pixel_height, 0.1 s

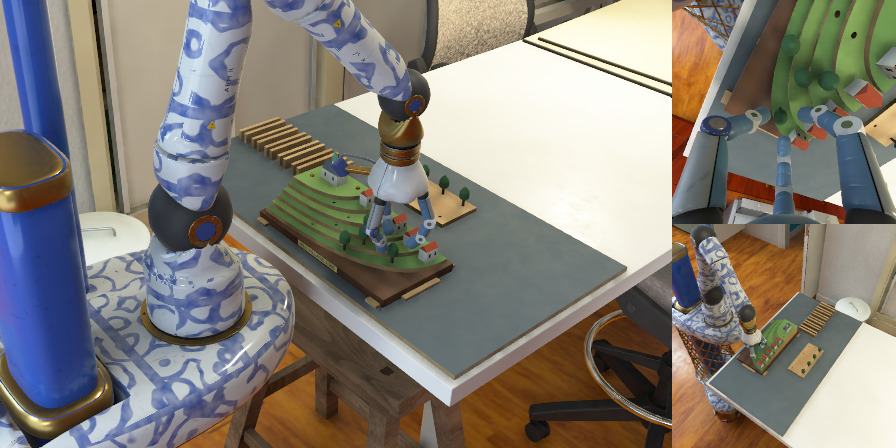R 122 784 1144, 2 100 5, 70 -5 71, 37, tips 0 -26 147, 23 13 147, -23 13 147. Base. Camera 864, 2 55 83, 100 -4 0

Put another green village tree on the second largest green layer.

R405216102499499500501t500500500i501500500m499501500 B500500500
